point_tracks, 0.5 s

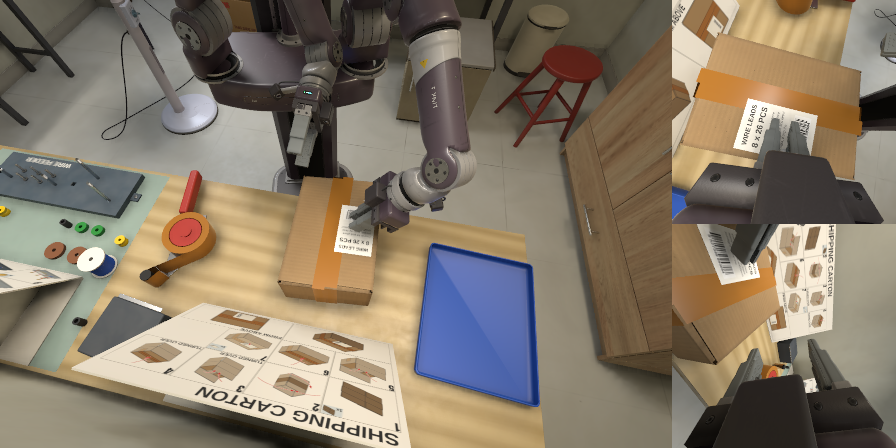R -74 -140 619, -22 97 -11, -6 -12 -99, 66. L 45 -6 629, -56 35 75, 9 -88 48, 14. Base. Camera 680, -1 -48 -88
0: (311.8, 99.0, 0.632)
1: (301.9, 160.8, 0.661)
2: (294.0, 146.1, 0.576)
10: (398.4, 195.6, 0.539)
11: (357.2, 212.8, 0.637)
12: (356.2, 227.4, 0.621)
base: (0.000, 0.000, 0.000)

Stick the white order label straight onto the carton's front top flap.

0: (311.7, 98.8, 0.632)
1: (301.8, 160.7, 0.661)
2: (294.0, 145.8, 0.576)
10: (397.2, 200.8, 0.547)
11: (356.6, 217.2, 0.645)
12: (355.7, 231.7, 0.628)
